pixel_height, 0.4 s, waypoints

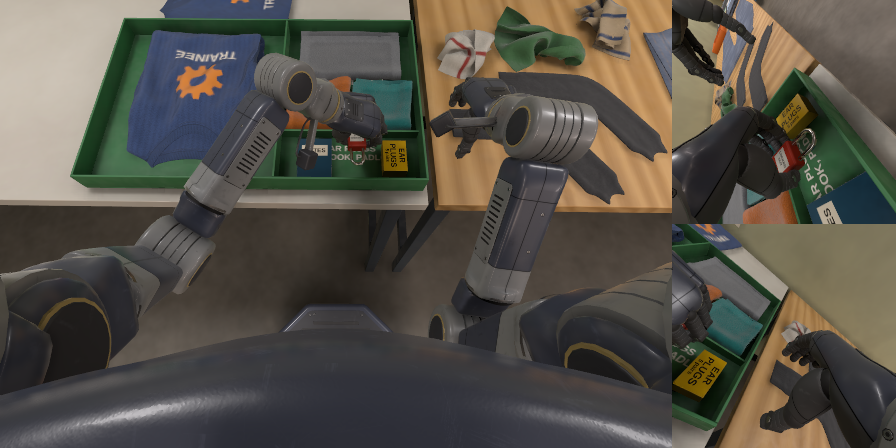R 218 484 373, 1 98 18, 1 -18 98, 83, tips 15 -2 124, 21 96 126, 4 96 125, -12 97 121, -28 97 106. L 43 564 399, 1 96 29, -100 0 1, 33, tips 15 -22 124, 21 -70 125, 4 -70 125, -12 -68 122, -28 -67 109. Base. Head 0 69. Camera 632, 0 93 36, 100 0 0

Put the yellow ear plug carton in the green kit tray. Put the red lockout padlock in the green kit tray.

R458125147499500501499t500500500i500499500m500500500r500500500l500501499 L355147044500500500485t500482496i500510498m500505499r500502500l500500500 B500500500 E501499
